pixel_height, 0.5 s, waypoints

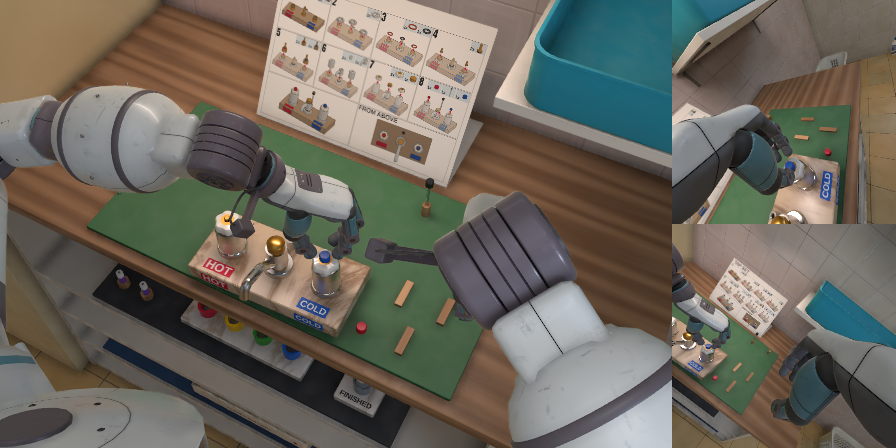R 145 677 419, 1 100 0, 36 0 93, 42, tips 21 27 153, 30 89 155, 5 90 155. L -30 889 620, 0 100 0, -97 0 -24, 20, tips 21 -38 153, 34 -78 154, 9 -78 154. Base. Camera 1043, -1 80 60, 100 1 0

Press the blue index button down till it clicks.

R474283366500500500501t501500500 L328244152500500500485t500492500i500507500m500508500 B500500500
